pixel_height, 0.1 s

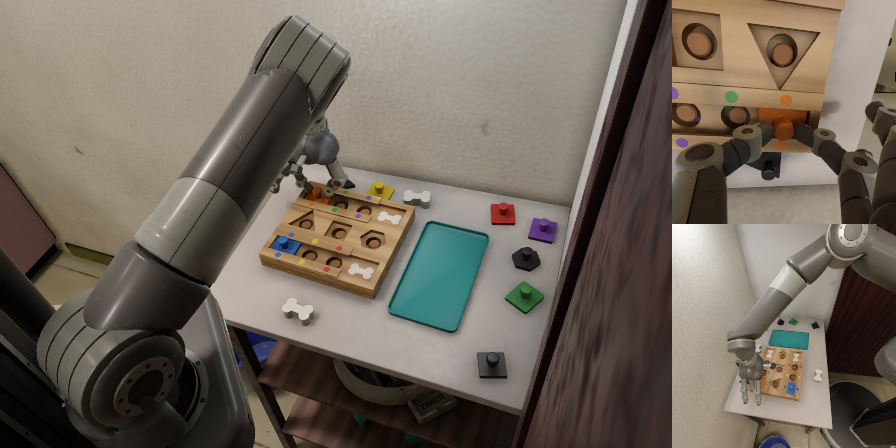R -148 849 921, -8 100 3, -92 -8 39, 20, tips 0 -23 175, 30 94 176, 0 20 178, -30 96 176. Base. Camera 914, -9 72 68, 99 12 0

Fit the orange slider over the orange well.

R319180082501501500507t500495500i500507496m500504500r500507496 B500500500
